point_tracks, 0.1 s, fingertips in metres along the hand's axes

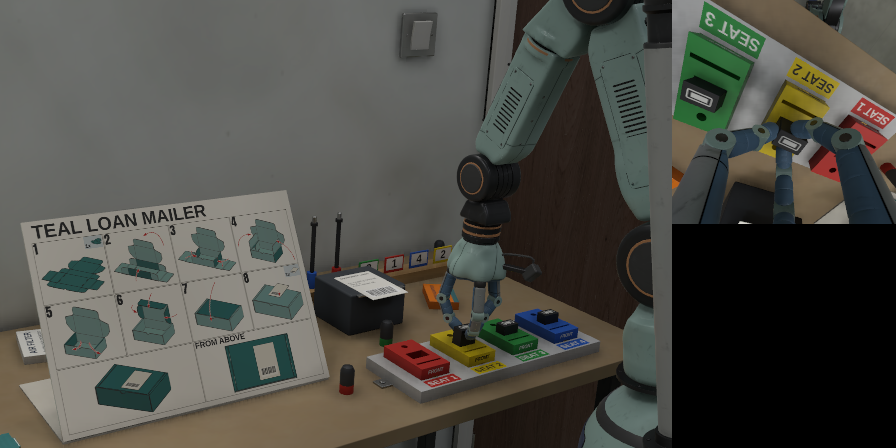R 213 166 1638, -9 95 30, -84 9 -54, 16, tips 0 -14 145, 15 8 145, -15 8 145. Base. Camera 702, 5 -95 -30
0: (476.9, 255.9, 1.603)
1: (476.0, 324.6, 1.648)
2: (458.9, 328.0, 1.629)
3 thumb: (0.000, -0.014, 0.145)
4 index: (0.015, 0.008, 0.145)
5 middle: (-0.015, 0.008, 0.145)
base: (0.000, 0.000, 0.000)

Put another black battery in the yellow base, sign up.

0: (476.2, 262.0, 1.606)
1: (476.3, 330.3, 1.652)
2: (457.4, 334.1, 1.631)
3 thumb: (0.000, 0.010, 0.129)
4 index: (-0.020, -0.010, 0.117)
5 middle: (0.020, -0.008, 0.117)
